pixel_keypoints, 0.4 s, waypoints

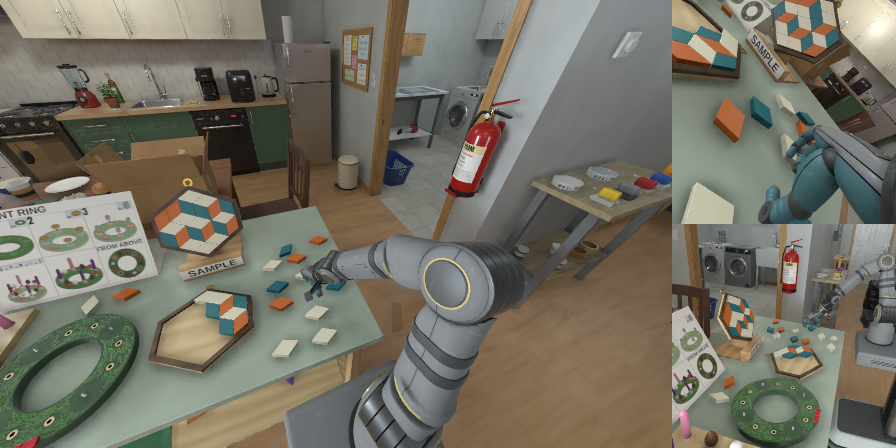R -78 202 710, -1 79 62, -61 -49 62, 27, tips 13 12 91, 13 67 92, 6 37 62. Base. Camera 1449, 0 -78 -63

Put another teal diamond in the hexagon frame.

R499544556506587554492575549t500500500i500500500m500500500 B500500500
